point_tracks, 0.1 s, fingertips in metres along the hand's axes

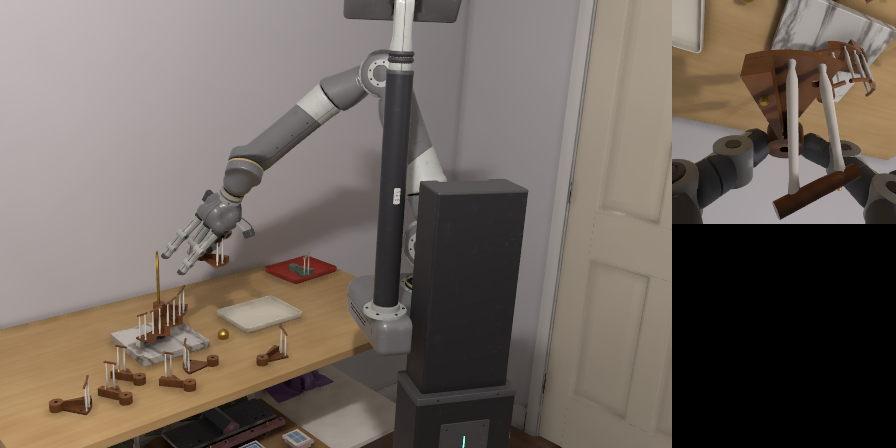R -341 68 1855, -46 74 50, -53 22 -82, 21, tips 0 -22 175, 30 99 175, 0 22 177, -30 99 175. Base. Camera 873, 4 -96 -29
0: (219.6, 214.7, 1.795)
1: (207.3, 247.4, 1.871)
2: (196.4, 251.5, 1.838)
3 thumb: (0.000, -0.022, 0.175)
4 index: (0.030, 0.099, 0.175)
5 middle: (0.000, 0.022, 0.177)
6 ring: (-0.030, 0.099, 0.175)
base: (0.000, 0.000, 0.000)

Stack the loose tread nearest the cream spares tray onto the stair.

0: (215.4, 209.4, 1.803)
1: (197.4, 244.2, 1.863)
2: (192.0, 247.0, 1.840)
3 thumb: (0.000, -0.001, 0.166)
5 middle: (0.000, -0.011, 0.162)
